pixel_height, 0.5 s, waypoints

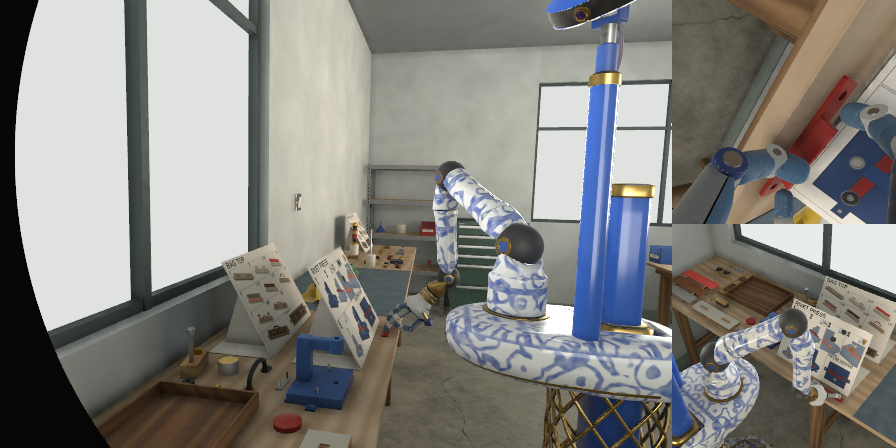R 210 479 1404, -64 75 15, -74 -66 16, 70, tips 0 12 126, 51 29 147, -51 29 147. Base. Camera 485, 0 9 100, 100 -2 0

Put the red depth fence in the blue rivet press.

R394328006500500500472t500500498i484491500m516491500
